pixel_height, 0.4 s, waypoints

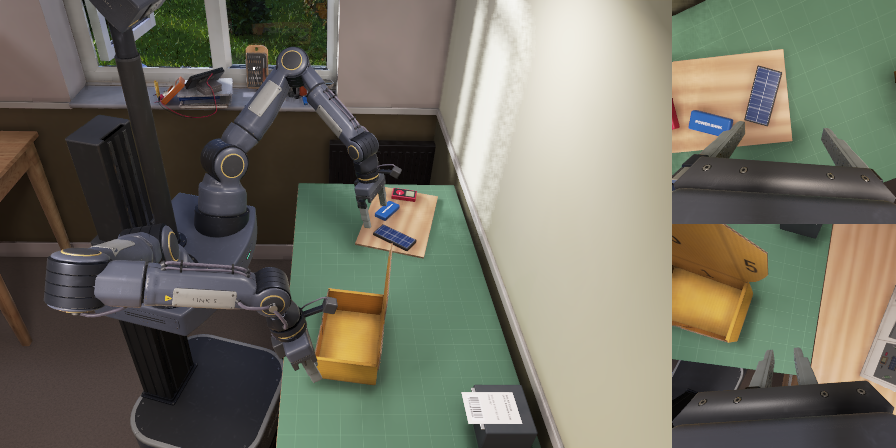R -26 881 638, 34 94 -5, 25 -14 -96, 28. L 141 947 1251, 22 97 -8, -45 3 -89, 110. Base. Camera 1078, 1 62 78, 100 -2 0

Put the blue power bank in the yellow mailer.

R312368196 L386191116508517521500 B500500500
